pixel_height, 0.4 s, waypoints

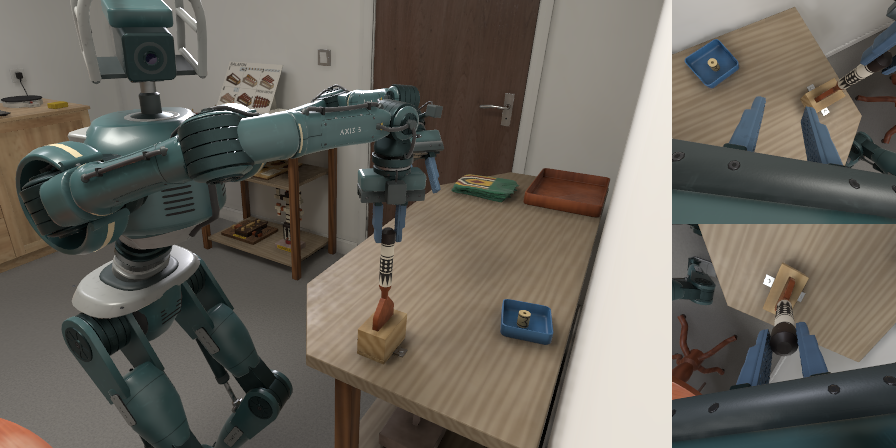R 97 358 764, 0 100 1, 99 0 12, 26. L 187 320 914, 19 77 -61, -95 0 -30, 40. Base. Camera 608, 0 40 91, 100 -1 0

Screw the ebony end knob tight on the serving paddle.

R387234250499510500482 L424187288
